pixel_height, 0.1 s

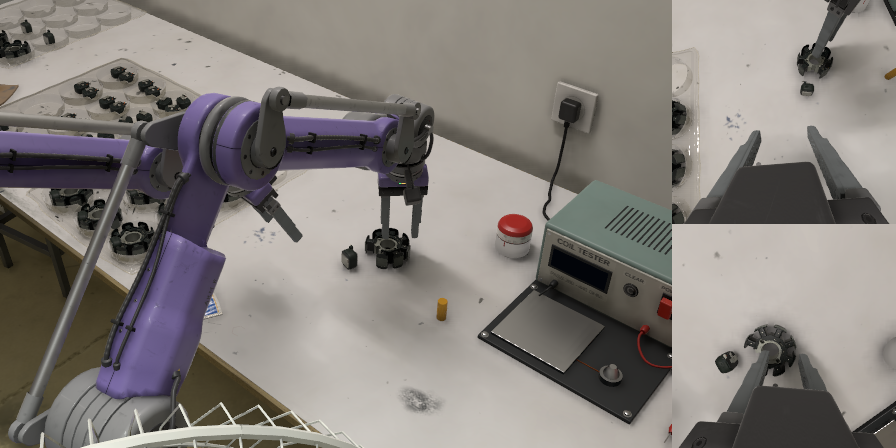R 98 865 1096, 0 100 10, 100 0 2, 40. L -106 806 1043, 35 88 32, 67 0 -74, 63. Camera 923, -1 61 79, 100 2 0

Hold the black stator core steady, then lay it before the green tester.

R399226062495476500500 L304241083504515493481
